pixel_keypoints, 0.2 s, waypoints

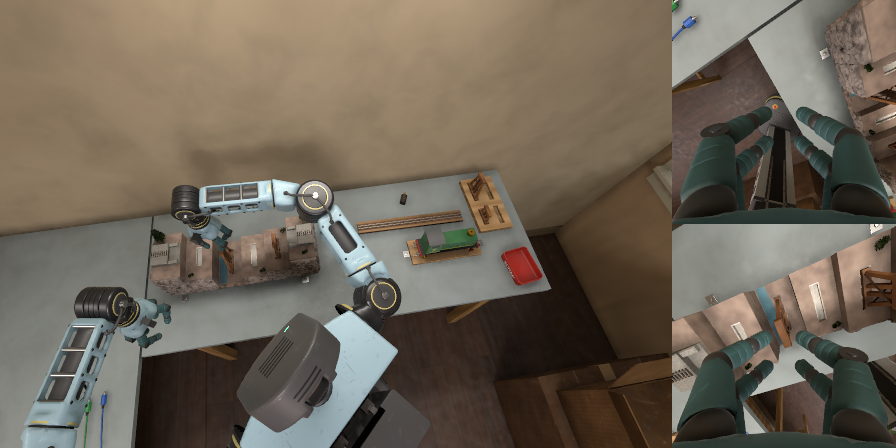R -356 51 1009, 0 45 89, 98 18 -9, 24, tips 19 -20 131, 19 20 131, -19 20 131, -19 -20 131. L -452 254 855, -1 45 89, 34 -84 43, 24, tips 19 20 131, 19 -20 131, -19 -20 131, -19 20 131. Base. Camera 1986, 0 -45 -89

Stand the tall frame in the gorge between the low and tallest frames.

R364493485371517489387527484t500500500i500500500m500500500r500500500 L294635495325636497313665493t500500500i500500500m500499500r500500500
